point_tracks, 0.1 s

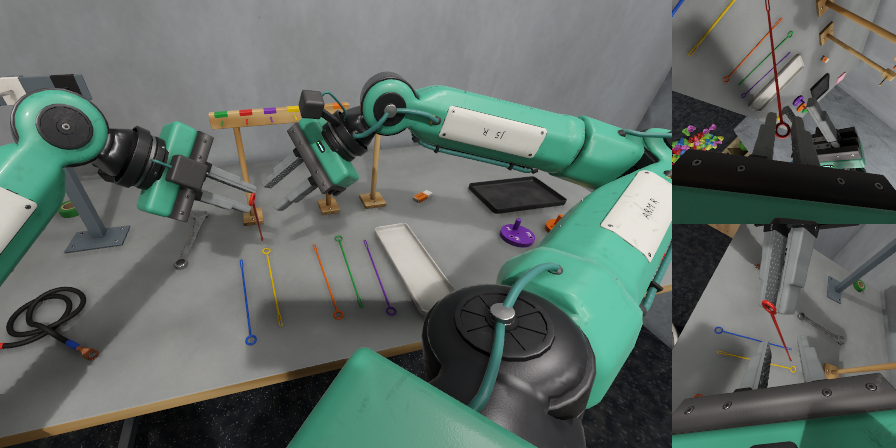R -92 -49 504, -77 53 36, -47 -85 24, 32. L -133 -39 467, 67 25 70, 26 -96 11, 18. Camera 497, 0 -80 -60
0: (335.0, 143.6, 0.460)
1: (283.2, 205.4, 0.498)
2: (268.8, 177.9, 0.510)
10: (154.2, 164.3, 0.382)
11: (246.1, 183.5, 0.469)
12: (238.5, 208.9, 0.465)

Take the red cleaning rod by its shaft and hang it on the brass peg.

0: (335.1, 144.0, 0.460)
1: (283.1, 205.8, 0.497)
2: (268.4, 178.2, 0.509)
10: (152.5, 163.4, 0.382)
11: (243.2, 188.2, 0.467)
12: (239.3, 201.5, 0.465)
